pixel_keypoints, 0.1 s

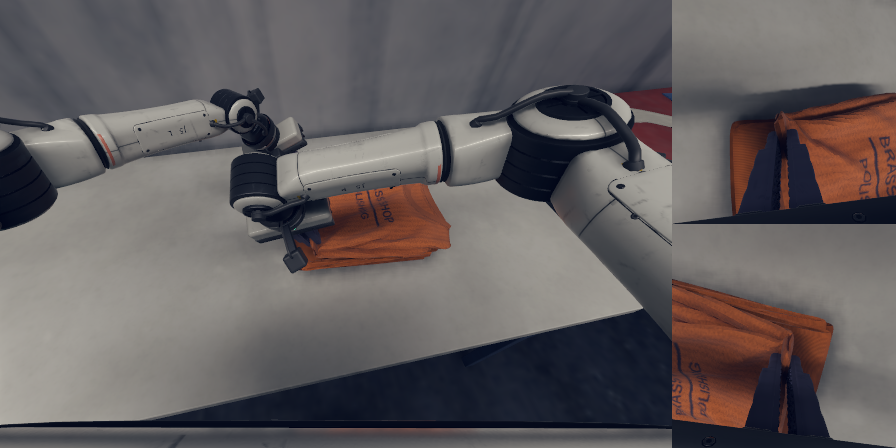R -49 31 555, 16 29 94, -97 24 9, 8. L -78 -136 688, 37 22 90, 88 -38 -27, 8. Base. Head 0 52. Camera 562, 0 -62 -78

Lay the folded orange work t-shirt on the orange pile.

R453501512479522509469526509 L441393510471421509464426507 B500500500 E500500
